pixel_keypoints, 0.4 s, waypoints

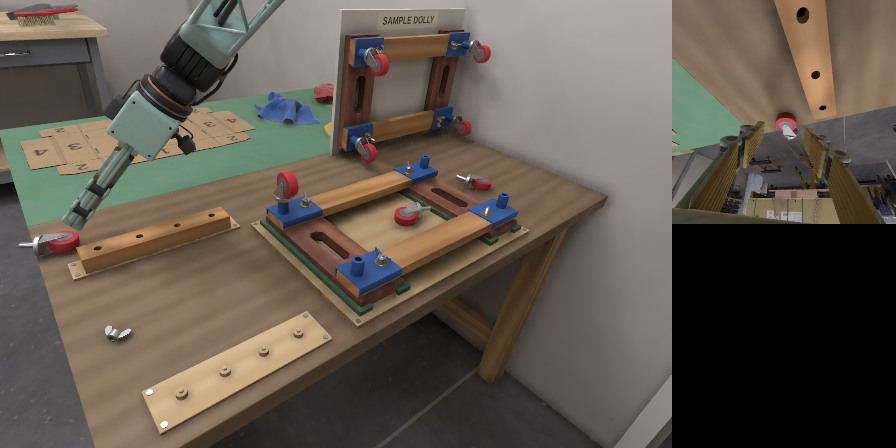R -452 -34 754, -67 70 24, 19 47 -86, 73. Base. Camera 1297, 7 -84 -54

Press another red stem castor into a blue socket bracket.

R268440518242492517223529520 B500500500
